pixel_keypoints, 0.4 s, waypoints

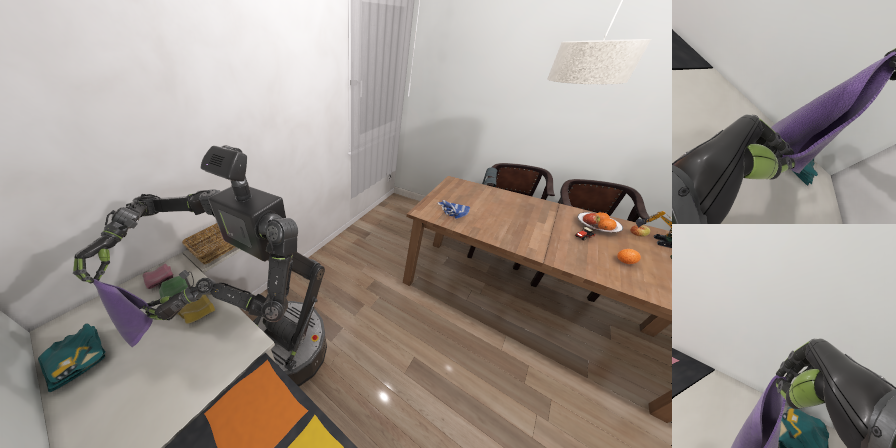R -794 179 834, 10 99 3, -54 8 -84, 0, tips 16 46 121, 21 60 125, 4 58 124, -12 55 122, -28 57 110. L -735 325 989, -97 8 24, 14 -63 76, 0, tips 16 -40 126, 22 -53 126, 3 -48 126, -13 -47 122, -28 -49 109. Base. Camera 1774, -4 -81 -58

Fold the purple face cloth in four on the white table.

R256526500t502510495i500490496m500496498r500501500l500500500 L338622500315619500311625500t501474489i498514494m501507496r500500500l500500500 B500500500
